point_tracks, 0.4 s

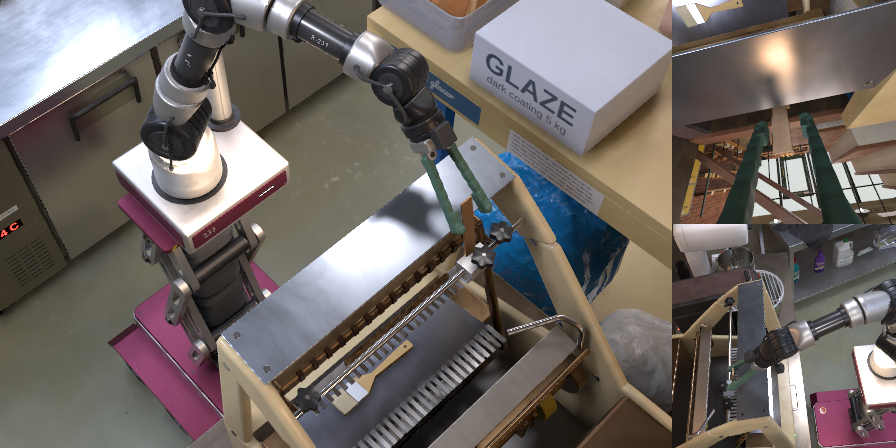R 223 -15 1450, 47 83 31, 74 -56 38, 48. Camera 2651, -3 -57 -82
0: (437.8, 152.2, 1.413)
1: (454.9, 225.3, 1.437)
2: (483.0, 202.5, 1.463)

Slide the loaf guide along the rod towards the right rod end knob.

0: (437.0, 151.5, 1.413)
1: (454.2, 224.7, 1.437)
2: (482.3, 201.8, 1.463)
